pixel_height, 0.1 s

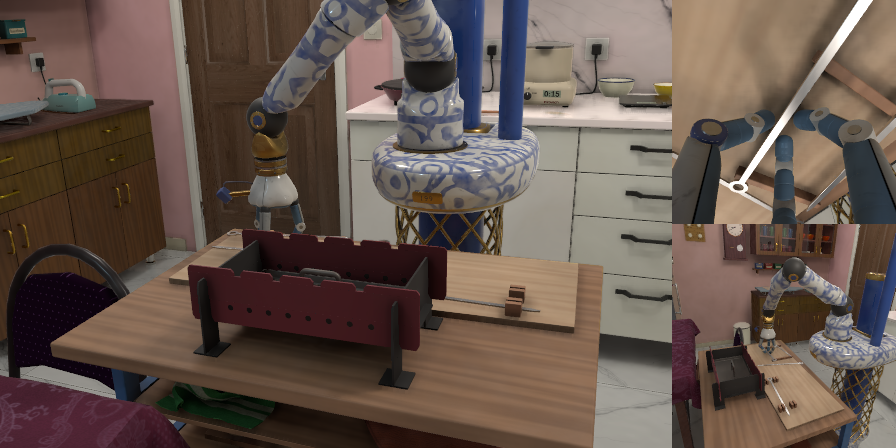R -130 448 1204, 0 100 0, 31 0 95, 20, tips 0 -18 146, 16 10 146, -15 9 147. Base. Camera 482, -1 32 95, 100 4 0

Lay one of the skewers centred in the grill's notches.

R276247034500500500492t500505500i497498500m505497500
